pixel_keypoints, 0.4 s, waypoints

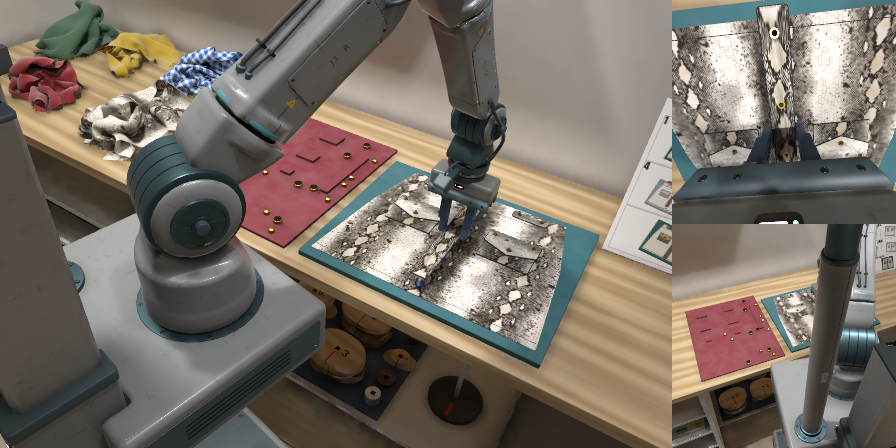R 218 7 1046, -4 78 63, -83 -37 41, 33. Base. Camera 712, 4 -78 -62

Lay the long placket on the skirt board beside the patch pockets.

R624446520623530521603518517 B500500500
